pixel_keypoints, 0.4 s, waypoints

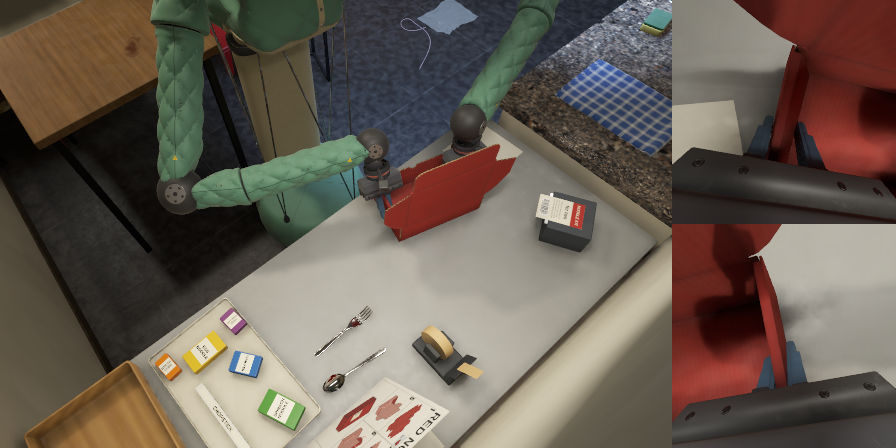R 141 -31 1320, 23 82 53, -92 37 -16, 9. L 358 -121 1343, 13 64 76, -92 37 -16, 31. Base. Camera 1151, -5 -51 -86

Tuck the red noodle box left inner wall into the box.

R541428506553482502546486504 L626385509618440504631432503 B500499500
